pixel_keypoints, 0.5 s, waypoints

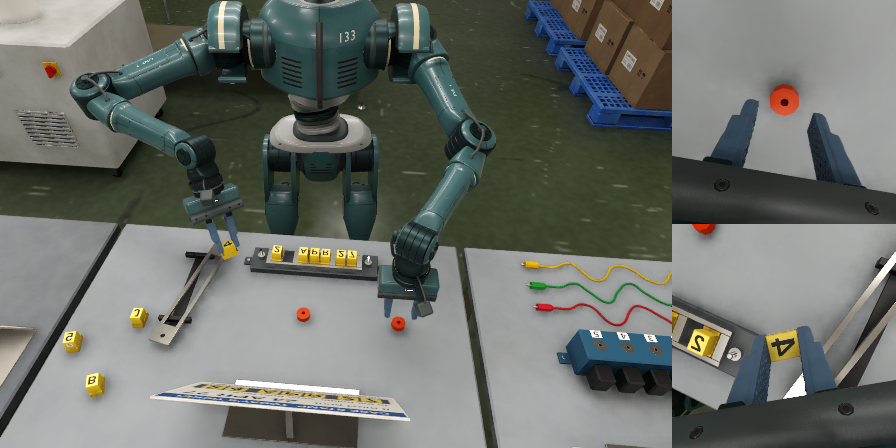R -237 43 956, 21 90 38, -86 36 -37, 25. L 135 181 905, -2 71 71, -100 -6 3, 45. Base. Camera 822, 2 -71 -71

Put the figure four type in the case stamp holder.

R403452500432512516427522519 L572575500548627500579630500 B500500500
